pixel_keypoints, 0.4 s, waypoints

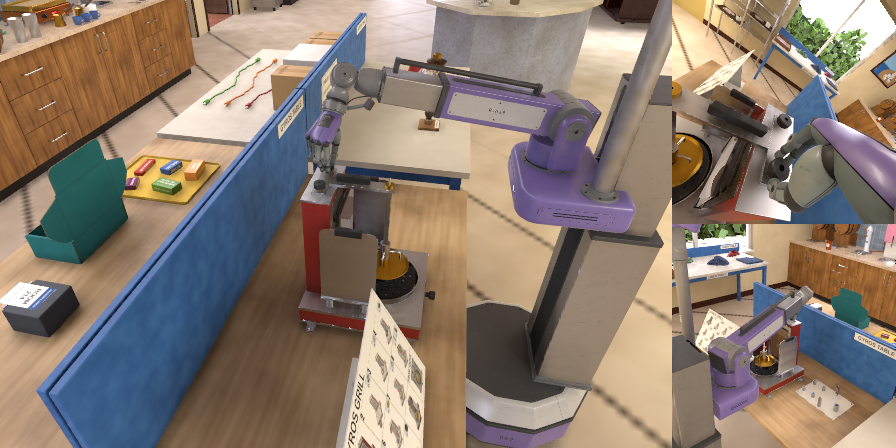R -20 -161 1248, 1 81 59, -49 52 -70, 25, tips 15 27 122, 24 67 123, 7 67 123, -8 32 78, -18 32 70. Base. Camera 1021, -1 -81 -59

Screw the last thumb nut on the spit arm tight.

R491348501497408491487411509t504532485i498485496m499483493r500499496l502499496 B500500500
